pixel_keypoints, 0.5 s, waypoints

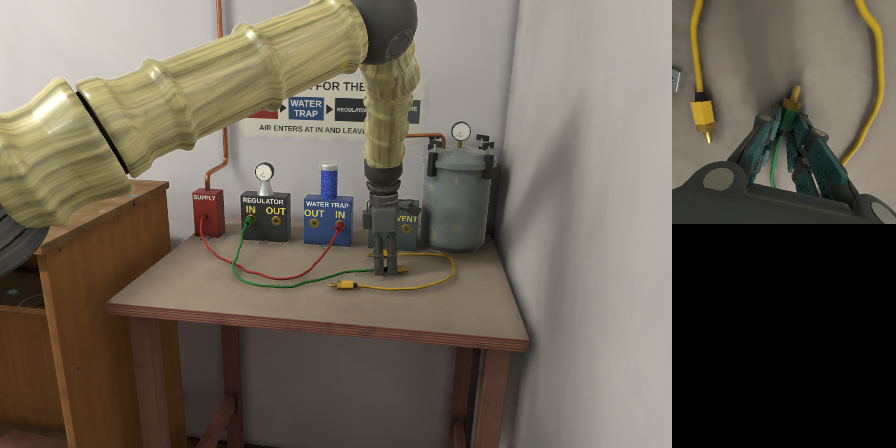R 114 94 1238, 5 95 31, -6 31 -95, 19. Base. Camera 487, 2 -95 -31

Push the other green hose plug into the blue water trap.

R538433487538508481541511495 B500500500
